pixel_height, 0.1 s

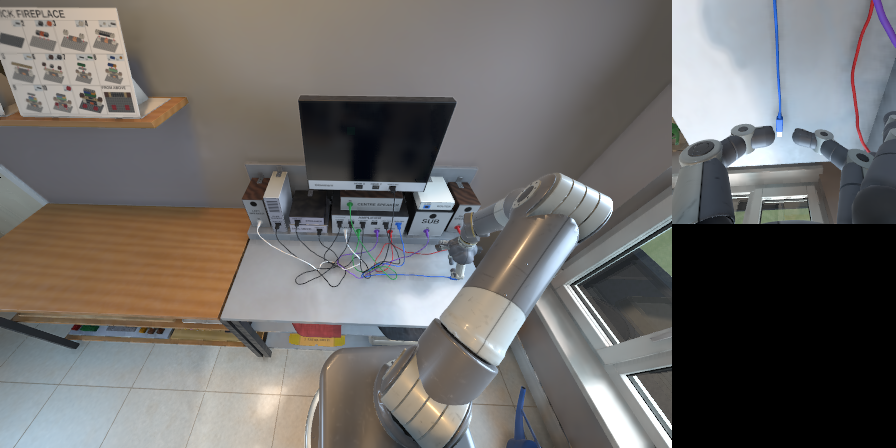R 502 842 518, 7 100 0, 16 -1 99, 20, tips 0 -23 158, 30 124 157, 0 20 160, -30 124 158. Base. Camera 921, 0 74 68, 100 0 0

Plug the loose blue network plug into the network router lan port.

R451267074500500500499t500500500i500501500m500500500r500502498 B500500500
